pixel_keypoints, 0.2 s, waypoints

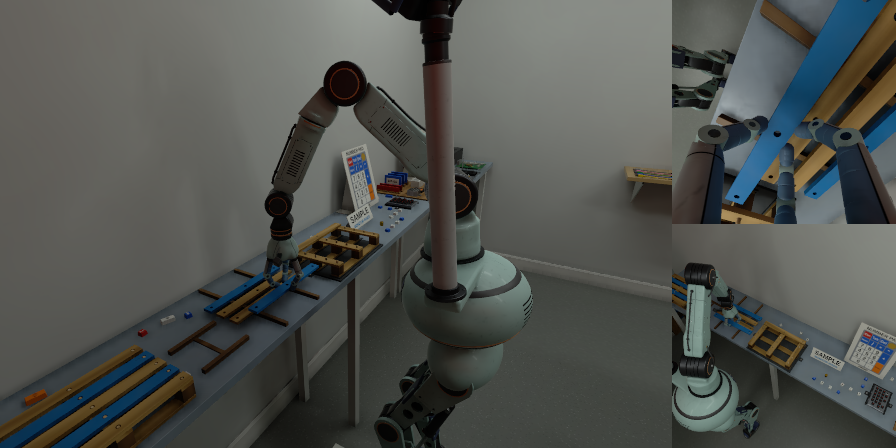R -151 174 1141, 1 93 36, -86 -18 48, 30, tips 0 -29 147, 16 13 144, -15 13 144. Base. Camera 1433, -2 -93 -37

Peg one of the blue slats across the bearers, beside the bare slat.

R452510526459567528449564522t500510497i497495498m503495498 B500500500
